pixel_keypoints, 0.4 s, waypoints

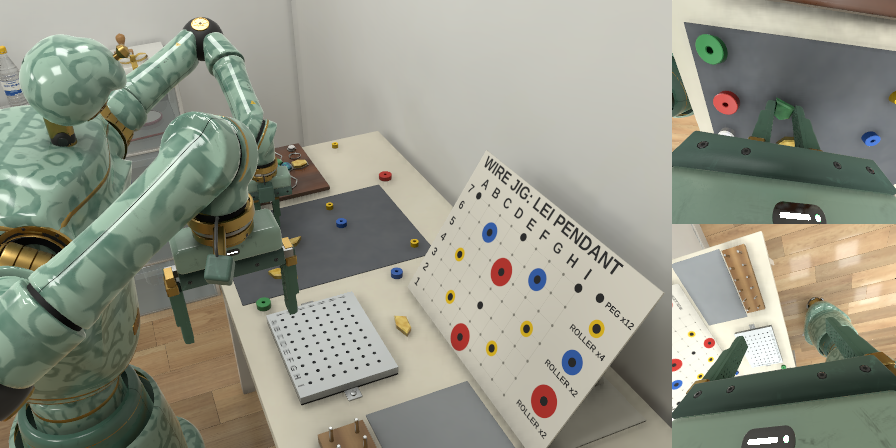R -110 105 744, 6 82 57, -94 24 -25, 110. L -147 -4 1421, 6 83 55, 97 -18 16, 25. Base. Camera 812, -5 -83 -56

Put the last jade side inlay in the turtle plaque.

R388506500458612501347659500 L418393504434463502418467506 B500500500
